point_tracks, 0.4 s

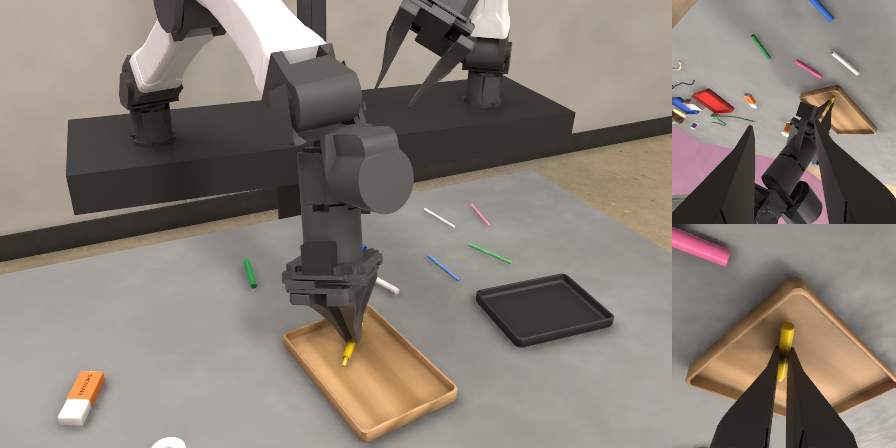R 17 113 687, 6 98 17, 95 0 -33, 7. L 76 -166 810, -50 86 -5, 86 51 6, 45. Camera 453, 1 -87 -49
0: (344.9, 218.0, 0.667)
1: (339.2, 329.2, 0.691)
2: (363.7, 330.6, 0.683)
10: (443.5, 8.3, 0.816)
11: (417.8, 103.2, 0.812)
12: (373.5, 76.4, 0.808)

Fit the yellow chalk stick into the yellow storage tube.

0: (345.5, 219.3, 0.666)
1: (341.8, 331.2, 0.689)
2: (364.1, 332.2, 0.681)
10: (443.5, 8.4, 0.816)
11: (417.7, 103.2, 0.812)
12: (373.7, 76.5, 0.809)
